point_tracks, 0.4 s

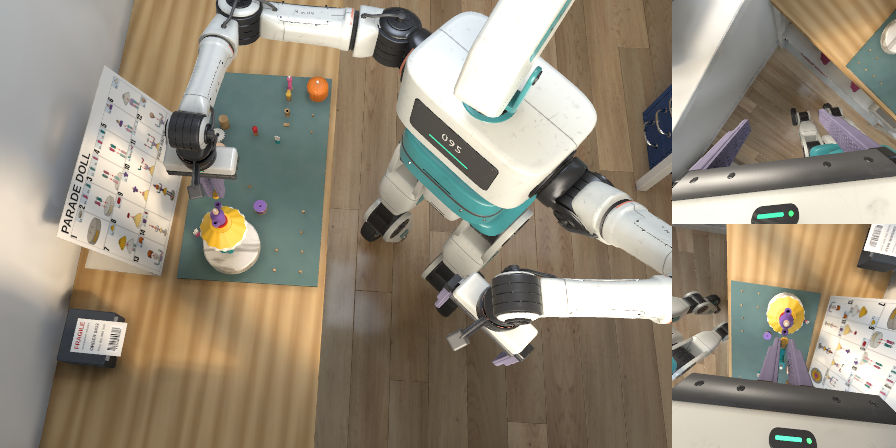R -252 -70 1232, -2 33 94, -100 -7 1, 13. L 237 185 1036, -2 34 94, -69 -69 23, 128. Base. Camera 1436, 2 -33 -94
0: (203.2, 165.1, 1.119)
1: (222.2, 190.1, 1.232)
2: (206.4, 188.9, 1.232)
10: (487.9, 315.4, 0.923)
11: (439.2, 297.9, 1.053)
12: (501.5, 359.5, 1.019)
base: (0.000, 0.000, 0.000)

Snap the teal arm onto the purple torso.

0: (202.8, 165.6, 1.119)
1: (218.6, 190.4, 1.232)
2: (209.1, 189.7, 1.232)
10: (487.9, 315.3, 0.923)
11: (439.2, 297.8, 1.053)
12: (501.5, 359.4, 1.019)
